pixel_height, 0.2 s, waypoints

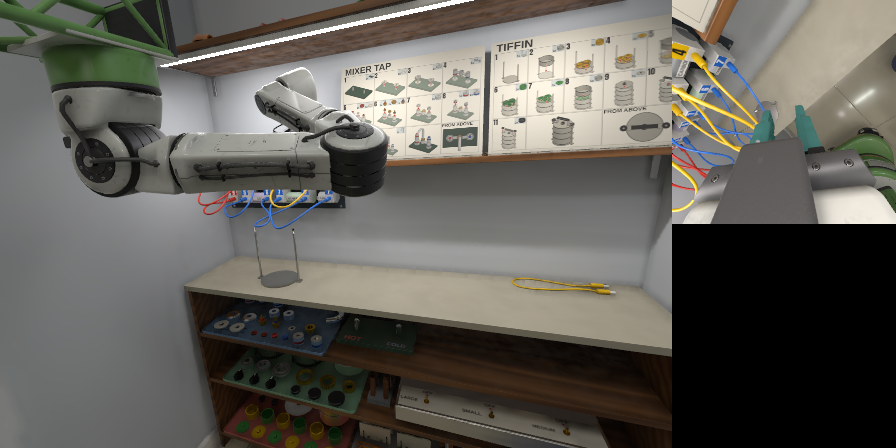R -49 71 865, 15 89 42, 56 28 -78, 33. Base. Camera 476, -2 26 97, 100 7 0

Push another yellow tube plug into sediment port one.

R335183367493523494500
